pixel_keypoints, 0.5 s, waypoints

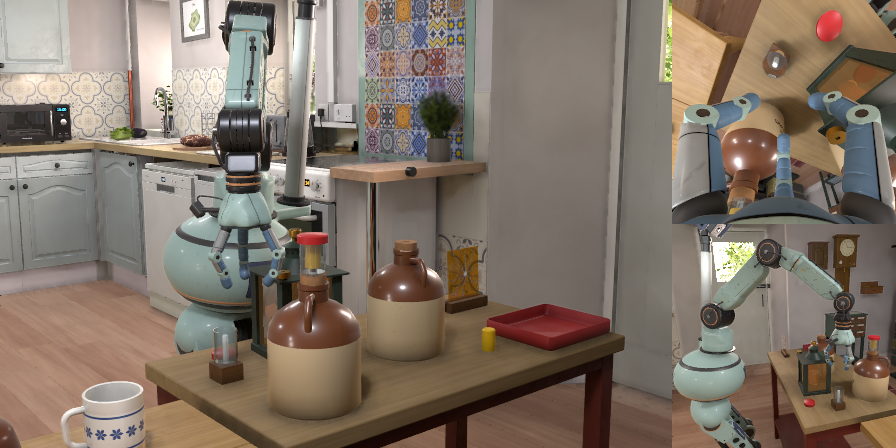R -154 91 1396, 1 99 17, 75 -12 65, 62, tips 0 -39 146, 34 20 146, -34 19 146. Base. Camera 498, -1 -99 -16

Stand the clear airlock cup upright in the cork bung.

R386526506367633506410619507t500501500i499499500m500500500
